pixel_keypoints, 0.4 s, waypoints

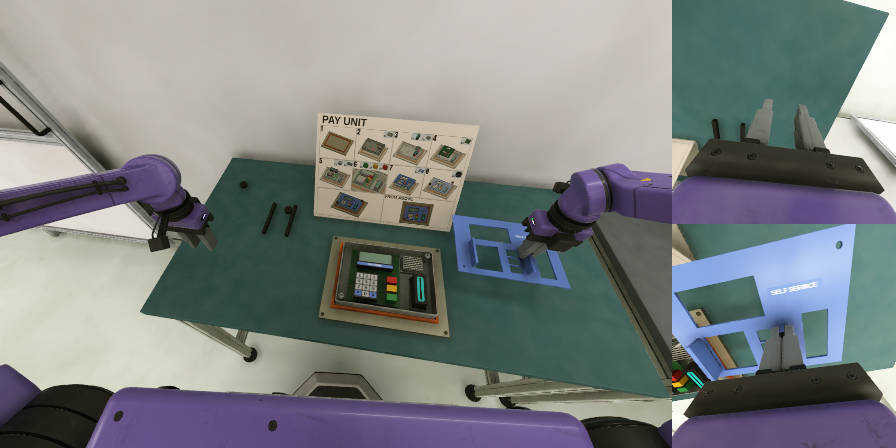R 453 65 596, 1 59 81, 98 14 -12, 5. L -321 44 607, 0 59 80, -99 -12 8, 33. Base. Camera 634, 0 -59 -81

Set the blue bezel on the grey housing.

R656526440625567448633570450 L343478500357524500378528500 B500500500
